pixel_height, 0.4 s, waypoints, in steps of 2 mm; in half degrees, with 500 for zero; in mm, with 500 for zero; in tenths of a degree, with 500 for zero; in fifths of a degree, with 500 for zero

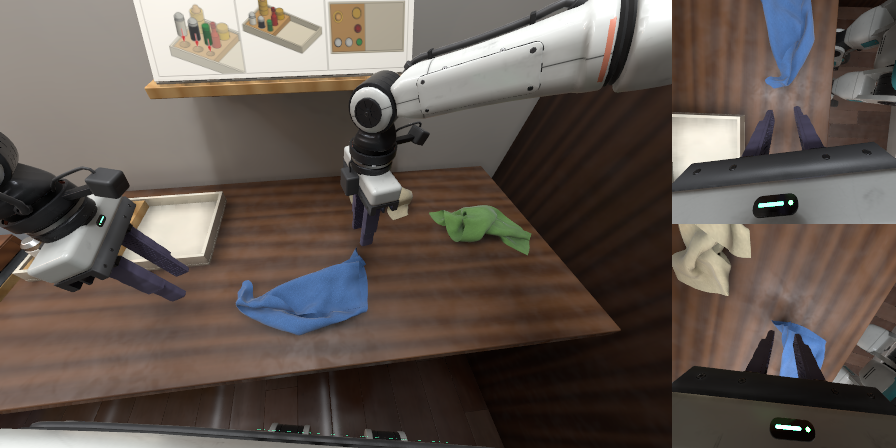R 55 390 322, 0 100 0, 30 0 -95, 36. L -271 372 199, 25 97 5, 29 -3 -96, 37. Base. Head 3 49. Camera 1304, 0 75 66, 100 0 0

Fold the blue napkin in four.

R360242451500503500496 L190280458499500506496 B500500500 E500499
